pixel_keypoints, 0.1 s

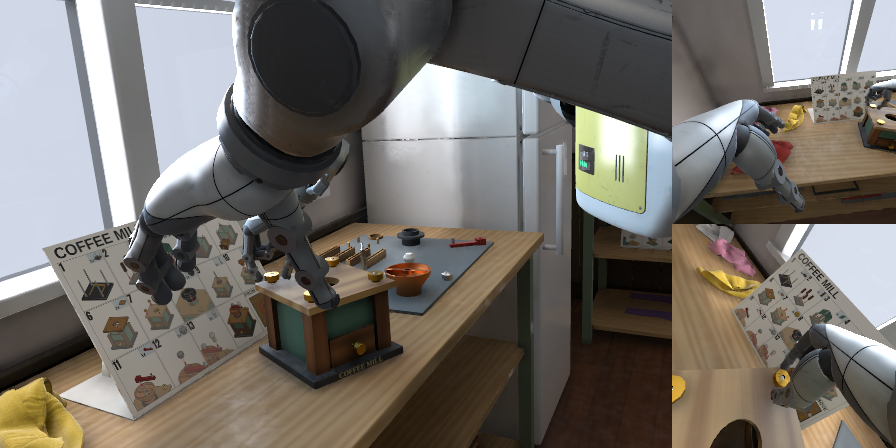R -114 87 1064, 8 97 23, -100 7 1, 19, tips 15 26 134, 17 75 136, 7 47 80, -11 44 71. L -64 38 444, 15 71 69, 95 9 -31, 104, tips 9 10 133, 25 -112 135, 6 -113 135, -11 -113 131. Base. Camera 473, -8 -97 -23

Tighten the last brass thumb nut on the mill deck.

R428474502444570501426572501t501504500i500496500m500500500r500500500 L366380503491589502342560502 B500500500
